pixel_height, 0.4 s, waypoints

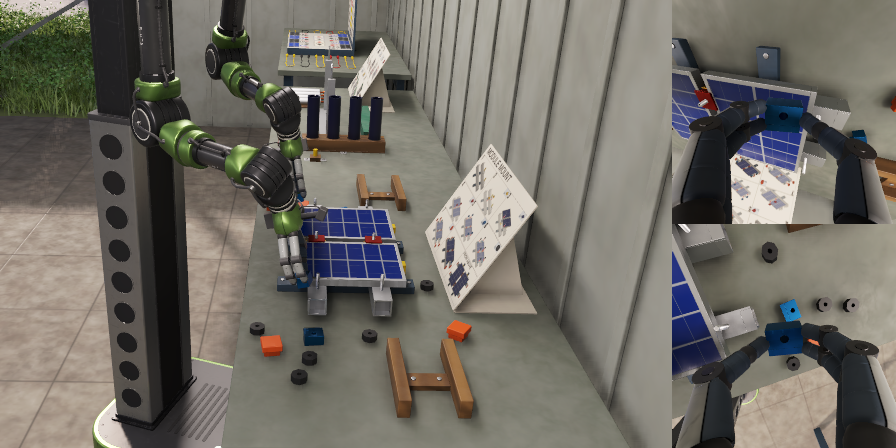R -40 705 1327, 26 95 -19, -17 -15 -97, 34, tips 0 -25 145, 12 26 146, -12 26 146. L -64 710 1785, 21 95 -25, 2 25 97, 34, tips 0 25 144, 12 -26 146, -12 -26 146. Base. Camera 845, 2 41 91, 100 -5 0

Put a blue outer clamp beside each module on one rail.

R312259142534604505485t500521492i500482494m500482494 L309186138535613490485t500478492i500519494m500519494 B500500500
